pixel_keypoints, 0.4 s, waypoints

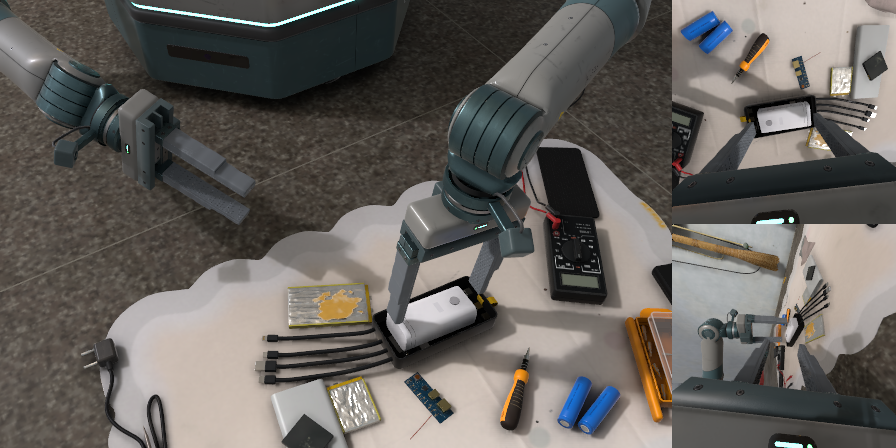R -120 -31 813, 85 52 -10, -23 53 82, 52. L 126 87 798, -9 67 74, -90 27 -35, 108. Camera 737, 0 -64 -77

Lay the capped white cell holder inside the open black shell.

L640387436567526442659483445
